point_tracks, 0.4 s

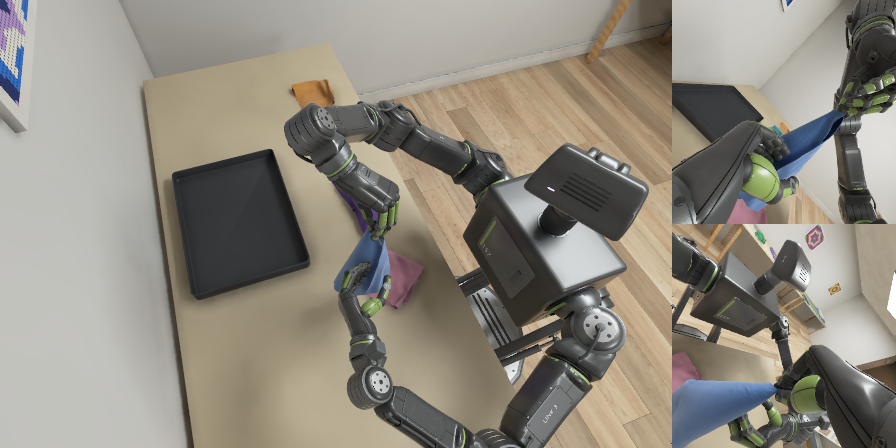R 76 3 755, 6 77 64, 96 12 -24, 0, tips 12 40 125, 21 49 125, 4 47 125, -12 47 122, -28 49 109. L 83 105 844, 56 -65 52, 83 48 -28, 32, tips 15 -24 125, 21 -70 125, 4 -71 125, -13 -71 122, -28 -73 109. Base. Camera 1835, 0 -52 -85
0: (376.1, 169.8, 0.678)
1: (370.8, 224.2, 0.757)
2: (381.4, 225.5, 0.752)
3: (0.012, 0.040, 0.125)
4: (0.021, 0.049, 0.125)
5: (0.004, 0.047, 0.125)
6: (-0.012, 0.047, 0.122)
7: (-0.028, 0.049, 0.109)
10: (343.4, 318.4, 0.782)
11: (385.7, 280.2, 0.836)
12: (364.2, 267.2, 0.851)
13: (0.015, -0.024, 0.125)
14: (0.021, -0.070, 0.125)
15: (0.004, -0.071, 0.125)
16: (-0.013, -0.071, 0.122)
17: (-0.028, -0.073, 0.109)
base: (0.000, 0.000, 0.000)

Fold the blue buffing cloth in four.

0: (375.8, 169.8, 0.678)
1: (370.6, 224.1, 0.757)
2: (381.2, 225.4, 0.752)
3: (0.017, 0.060, 0.117)
4: (0.020, 0.039, 0.121)
5: (0.005, 0.042, 0.123)
6: (-0.012, 0.048, 0.122)
7: (-0.027, 0.050, 0.109)
10: (343.4, 318.4, 0.782)
11: (385.8, 280.2, 0.836)
12: (364.2, 267.2, 0.851)
13: (0.015, -0.023, 0.125)
16: (-0.013, -0.072, 0.122)
17: (-0.028, -0.074, 0.109)
